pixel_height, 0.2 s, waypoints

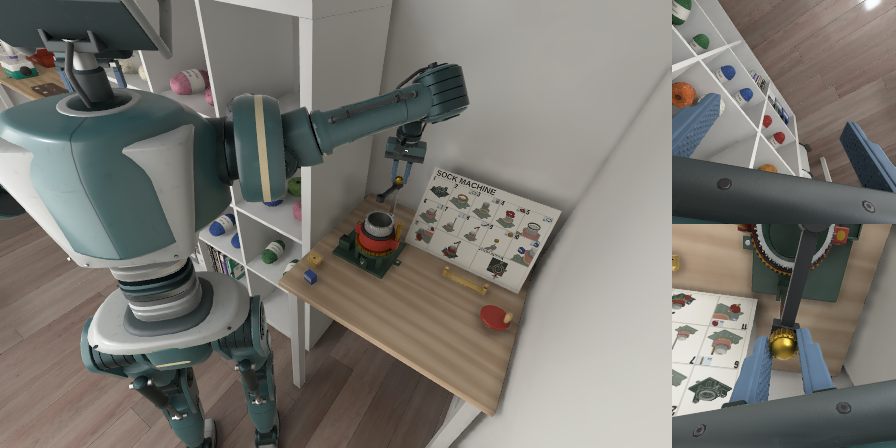R 225 533 845, 0 100 0, -97 0 23, 24. L -613 345 888, 0 100 0, -98 0 -20, 110. Base. Camera 801, 4 65 76, 100 -6 0

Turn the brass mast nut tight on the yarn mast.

R398177267500493500476 L099093456 B500500500
